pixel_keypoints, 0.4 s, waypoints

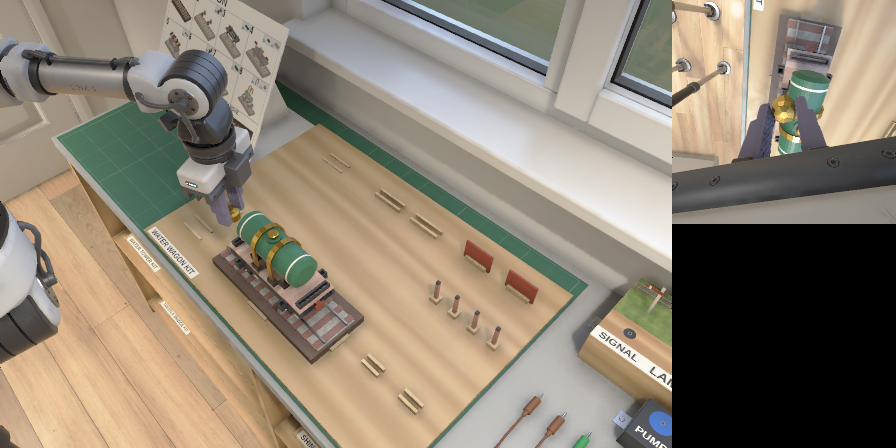R -159 -21 834, 5 65 76, 42 -70 58, 25. Base. Camera 817, -5 -66 -75

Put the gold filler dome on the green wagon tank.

R414397490418498496438474487
